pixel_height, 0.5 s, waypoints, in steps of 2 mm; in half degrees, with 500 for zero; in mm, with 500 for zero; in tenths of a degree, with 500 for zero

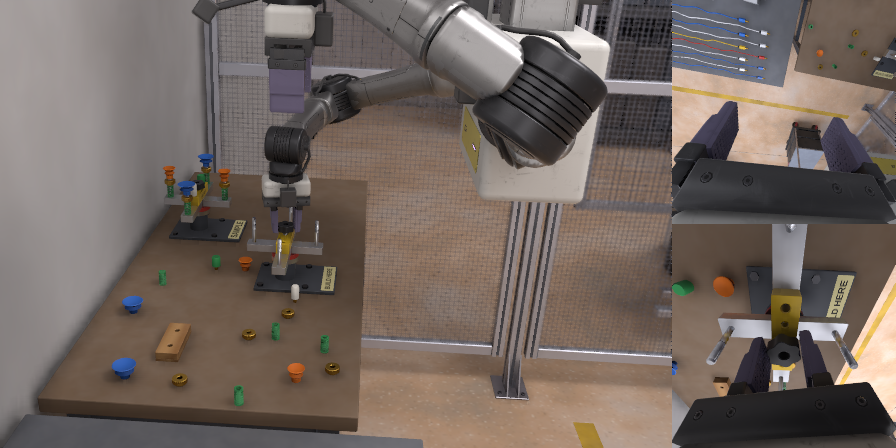R -84 611 1392, 0 100 0, 98 0 18, 35. L -46 205 864, 0 100 0, 4 0 100, 94. Base. Camera 1592, 1 40 92, 100 -4 0

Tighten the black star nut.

R284224490500469500515 L291091693
